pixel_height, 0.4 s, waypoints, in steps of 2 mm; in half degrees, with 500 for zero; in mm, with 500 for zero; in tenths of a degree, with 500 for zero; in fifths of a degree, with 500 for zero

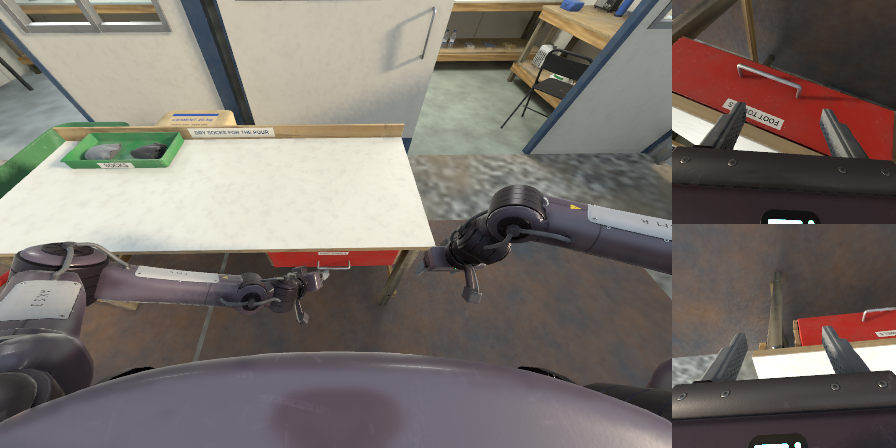R 266 555 246, -1 99 17, -100 0 0, 80. L -74 697 290, 27 78 56, -94 33 -1, 80. Base. Head 0 54. Camera 1506, 0 81 58, 100 0 0

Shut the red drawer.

R435269476500500500500 L297277426485504513500 B500500500
